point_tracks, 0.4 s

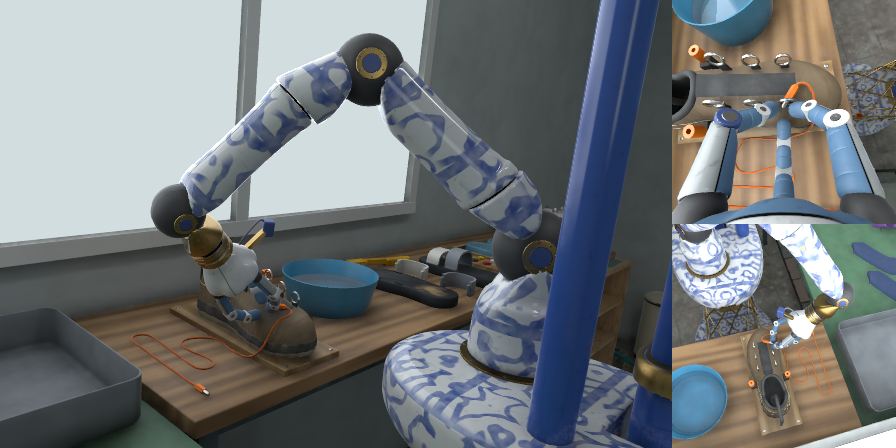R -126 137 961, 36 62 70, 21 67 -71, 15, tips 0 -16 146, 13 8 146, -14 8 147. Base. Camera 431, 9 -97 -20
0: (225.2, 264.0, 0.878)
1: (259.4, 296.4, 0.974)
2: (261.9, 312.6, 0.949)
3: (0.000, -0.016, 0.146)
4: (0.013, 0.008, 0.146)
5: (-0.014, 0.008, 0.147)
base: (0.000, 0.000, 0.000)

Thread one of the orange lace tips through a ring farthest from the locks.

0: (232.3, 247.0, 0.882)
1: (264.4, 287.9, 0.971)
2: (258.2, 304.6, 0.946)
3: (0.000, -0.016, 0.147)
4: (0.014, 0.008, 0.148)
5: (-0.013, 0.008, 0.147)
